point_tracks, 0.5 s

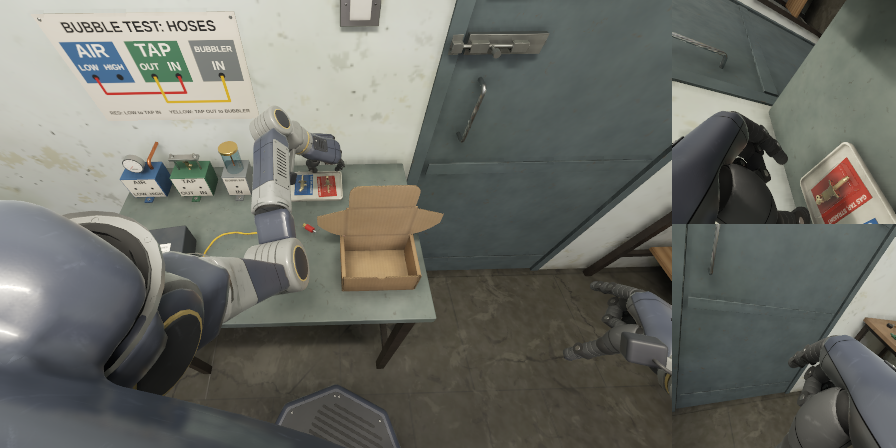R 373 141 452, -12 27 96, 57 -77 29, 72, tips 15 -12 123, 15 105 124, 6 43 74, -10 40 66, -21 39 59. L -27 -152 835, -3 21 98, -100 8 -5, 30, tips 15 -16 124, 15 -77 125, 6 -44 75, -9 -40 66, -21 -39 59. Base. Head 26 55. Camera 705, 0 -57 -82
0: (682.5, 320.7, 0.338)
1: (574.4, 344.8, 0.439)
2: (594.8, 291.9, 0.466)
3: (0.015, -0.012, 0.123)
4: (0.015, 0.105, 0.124)
5: (0.006, 0.043, 0.074)
6: (-0.010, 0.040, 0.066)
7: (-0.021, 0.039, 0.059)
10: (325.1, 148.0, 0.718)
11: (316.2, 168.4, 0.834)
12: (334.1, 167.2, 0.836)
13: (0.015, -0.016, 0.124)
14: (0.015, -0.077, 0.125)
15: (0.006, -0.044, 0.075)
16: (-0.009, -0.040, 0.066)
17: (-0.021, -0.039, 0.059)
base: (0.000, 0.000, 0.000)
head: (0.452, 0.958)

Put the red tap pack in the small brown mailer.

0: (682.2, 320.6, 0.338)
1: (574.3, 344.4, 0.440)
2: (594.6, 291.9, 0.466)
4: (0.015, 0.106, 0.124)
7: (-0.021, 0.040, 0.059)
10: (326.1, 161.8, 0.785)
11: (317.6, 178.8, 0.901)
12: (334.2, 177.5, 0.903)
14: (0.015, -0.078, 0.125)
16: (-0.010, -0.040, 0.066)
17: (-0.021, -0.039, 0.060)
